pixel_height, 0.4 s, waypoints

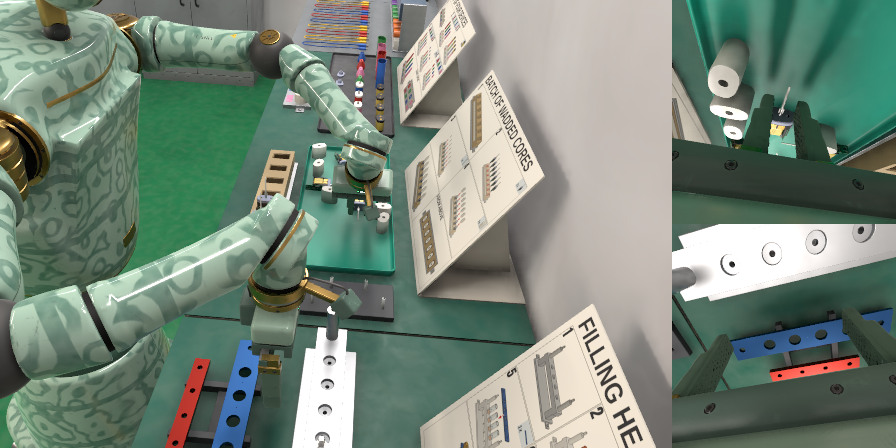R -43 579 464, 0 100 0, -6 0 -100, 110. L 82 647 911, 2 91 42, -100 0 6, 21. Base. Camera 678, 3 60 80, 100 -5 0

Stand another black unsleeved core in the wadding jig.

R278359100 L359191059510500500524 B500500500
